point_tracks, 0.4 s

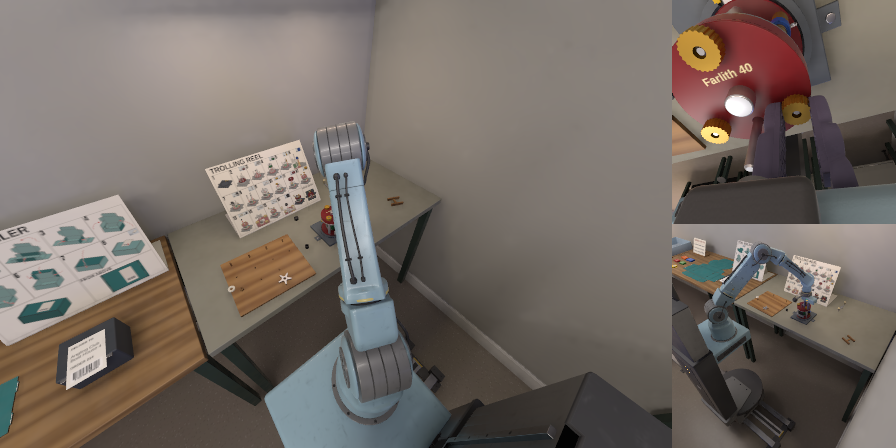R 17 -55 910, 0 71 70, 87 -35 36, 18. Base. Camera 1512, 0 -71 -70
0: (339.8, 184.7, 0.826)
1: (335.2, 210.9, 0.903)
2: (343.2, 207.9, 0.917)
base: (0.000, 0.000, 0.000)

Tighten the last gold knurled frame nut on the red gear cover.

0: (339.7, 183.8, 0.833)
1: (335.7, 207.3, 0.921)
2: (342.6, 209.2, 0.913)
